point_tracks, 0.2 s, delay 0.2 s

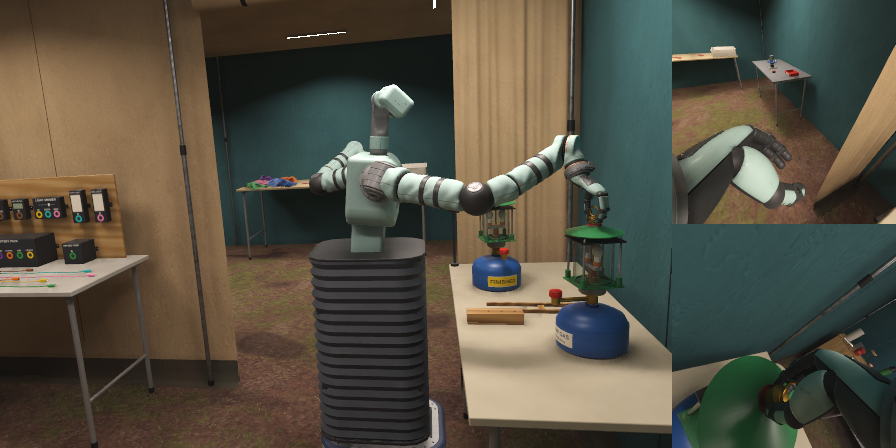R 677 -16 1358, 6 98 19, 25 17 -95, 19, tips 12 23 104, 19 54 105, 3 54 105. L 231 -214 2427, 65 74 -17, -25 0 -97, 30, tips 13 -18 104, 18 -61 105, 3 -60 105. Base. Camera 638, -7 -98 -18
0: (595.2, 171.1, 1.335)
1: (588.3, 215.8, 1.376)
2: (599.0, 218.1, 1.339)
3: (0.012, 0.023, 0.104)
4: (0.019, 0.054, 0.105)
5: (0.003, 0.054, 0.105)
10: (367.4, 158.9, 2.447)
11: (383.5, 176.9, 2.402)
12: (385.2, 177.8, 2.451)
13: (0.013, -0.018, 0.104)
14: (0.018, -0.061, 0.105)
15: (0.003, -0.060, 0.105)
base: (0.000, 0.000, 0.000)

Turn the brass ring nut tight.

0: (595.6, 171.0, 1.334)
1: (591.4, 216.0, 1.369)
2: (596.5, 217.6, 1.345)
3: (0.015, 0.037, 0.101)
4: (0.017, 0.047, 0.103)
5: (0.004, 0.051, 0.104)
10: (367.4, 158.9, 2.446)
11: (383.5, 176.9, 2.402)
12: (385.2, 177.7, 2.451)
14: (0.018, -0.060, 0.105)
15: (0.003, -0.061, 0.105)
